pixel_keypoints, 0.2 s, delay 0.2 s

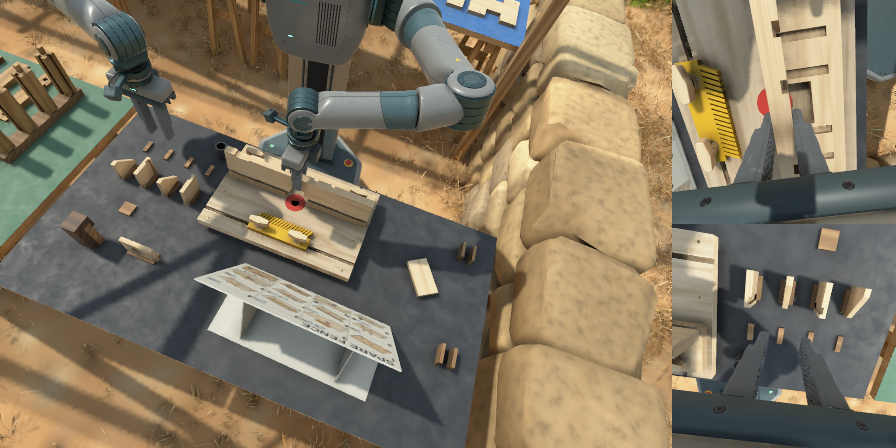R -444 -236 921, -13 47 87, -93 -36 6, 38. L -99 -114 977, -13 47 87, 34 -81 48, 21. Base. Camera 1748, 13 -47 -87

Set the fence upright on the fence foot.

R309305500335366500315354500 L464398511464435505461443515 B500500500
